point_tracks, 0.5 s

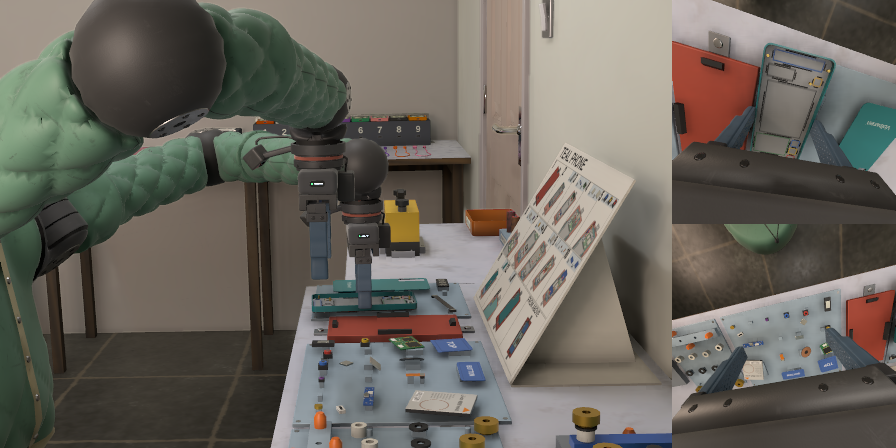R -19 45 1285, 3 98 18, 3 -18 98, 110. L 45 113 1607, 3 98 18, -3 -18 98, 77. Camera 1269, -3 -98 -19
0: (317.9, 165.9, 1.264)
1: (318.6, 269.5, 1.222)
2: (322.6, 247.6, 1.349)
10: (360.8, 219.8, 1.585)
11: (361.0, 285.3, 1.655)
12: (364.1, 300.6, 1.560)

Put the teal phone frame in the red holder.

0: (353.0, 213.8, 1.204)
1: (354.9, 314.3, 1.205)
2: (355.8, 304.5, 1.248)
10: (381.5, 219.5, 1.515)
11: (381.5, 287.5, 1.585)
12: (384.3, 303.9, 1.492)
